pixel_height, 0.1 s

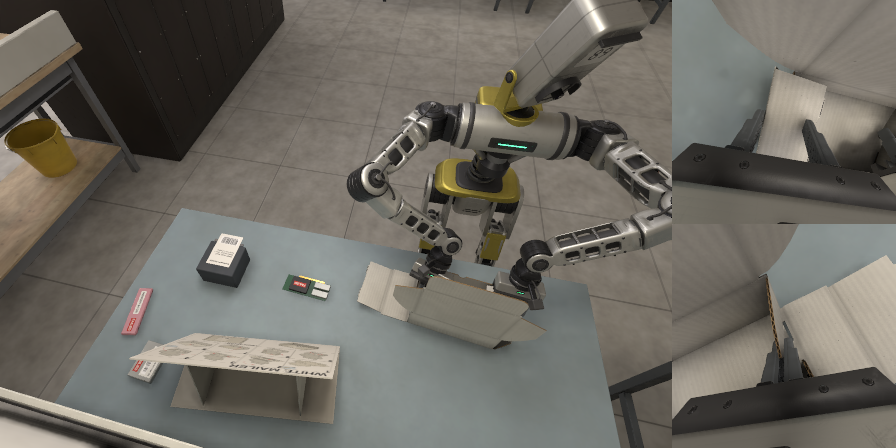R 232 984 461, -31 83 -47, -84 -1 55, 3. L 443 919 395, -10 96 -28, -95 0 32, 54. Base. Camera 1008, -1 79 61, 100 1 0

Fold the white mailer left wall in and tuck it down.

R417303016498500500502 L503313087500500500483 B500500500
